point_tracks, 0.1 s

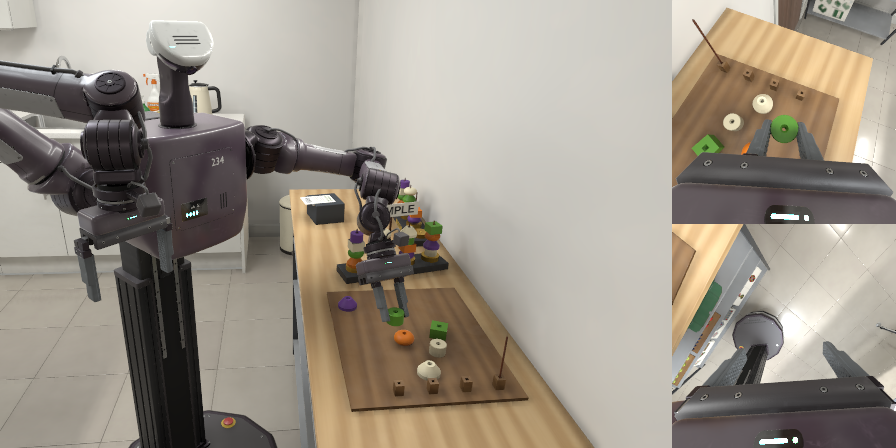R -314 82 775, -3 92 39, -62 28 -73, 110. L 124 190 1060, 21 96 -17, -91 13 -38, 35. Base. Camera 702, 3 -92 -38
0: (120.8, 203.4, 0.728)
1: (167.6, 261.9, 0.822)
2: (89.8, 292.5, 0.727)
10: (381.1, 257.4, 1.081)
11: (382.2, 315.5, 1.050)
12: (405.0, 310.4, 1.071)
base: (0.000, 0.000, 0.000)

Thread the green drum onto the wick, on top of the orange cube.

0: (120.8, 203.3, 0.728)
1: (167.4, 261.9, 0.822)
2: (89.6, 292.3, 0.727)
10: (385.3, 241.3, 1.117)
11: (397.0, 294.9, 1.095)
12: (404.3, 292.8, 1.105)
